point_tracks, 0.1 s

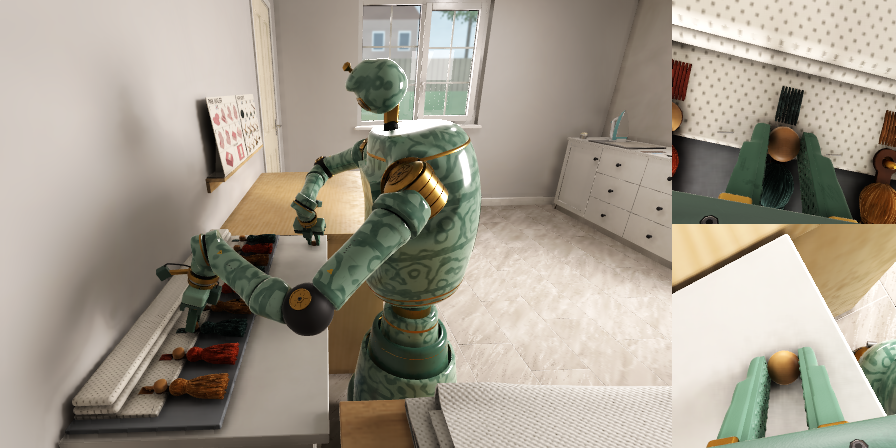R -86 69 1315, 12 64 76, 97 7 -21, 23. L -348 240 820, -32 88 35, -4 -38 93, 23. Base. Camera 1350, -1 -93 -37
0: (307.5, 220.7, 1.224)
1: (307.7, 240.2, 1.320)
2: (318.3, 241.1, 1.311)
10: (201.2, 281.1, 0.778)
11: (195.0, 316.1, 0.840)
12: (188.8, 327.5, 0.800)
base: (0.000, 0.000, 0.000)

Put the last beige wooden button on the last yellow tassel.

0: (307.3, 220.7, 1.224)
1: (310.4, 240.4, 1.317)
2: (315.3, 240.9, 1.312)
10: (201.3, 282.1, 0.779)
11: (196.2, 315.0, 0.848)
12: (187.8, 330.4, 0.794)
